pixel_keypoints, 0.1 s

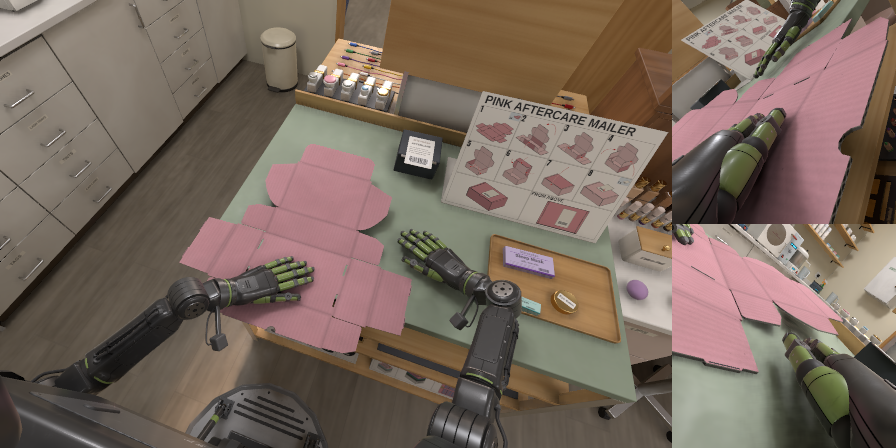R 219 124 852, -29 24 93, -55 -83 4, 30, tips 55 104 74, 27 143 97, 5 154 102, -17 145 98, -40 123 85. L -144 181 803, 24 39 89, -87 50 2, 31, tips 56 -104 74, 27 -145 95, 4 -156 100, -18 -146 96, -40 -125 83. Base. Camera 1580, 5 -55 -83

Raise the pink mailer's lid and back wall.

R610561501587579501578559500t500500500m500500501r500500499l500500500 L421594516433618511446607514t501501500i500507508m500512512r501507508l500502501 B500500500
